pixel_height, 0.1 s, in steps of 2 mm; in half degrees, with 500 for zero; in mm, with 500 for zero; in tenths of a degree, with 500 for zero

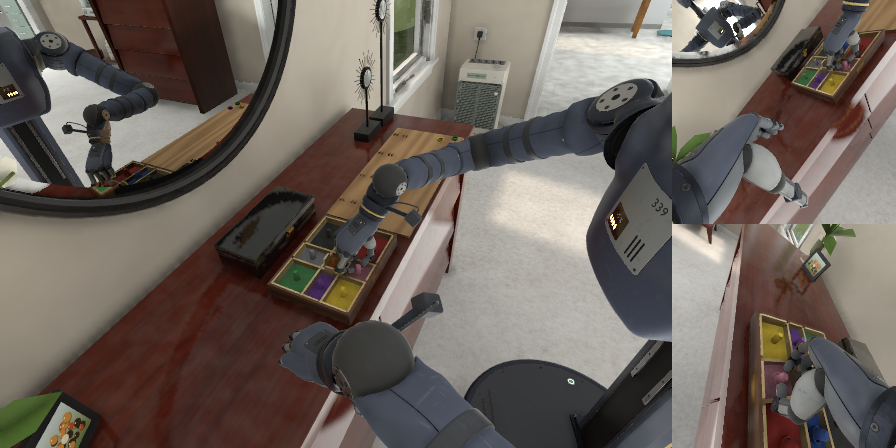R -8 648 589, -1 100 0, -85 0 -53, 11, tips 17 28 107, 18 64 108, 7 44 65, -10 42 57, -22 41 52. L -50 510 262, 0 100 0, 64 0 -77, 96, tips 15 12 123, 21 -106 124, 4 -106 125, -13 -107 122, -28 -104 102. Base. Camera 1461, -6 65 76, 100 9 0

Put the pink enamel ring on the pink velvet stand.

R356264414500500500508t499495500i499506500m500500504r500499502l500498502 L331375476 B500500500
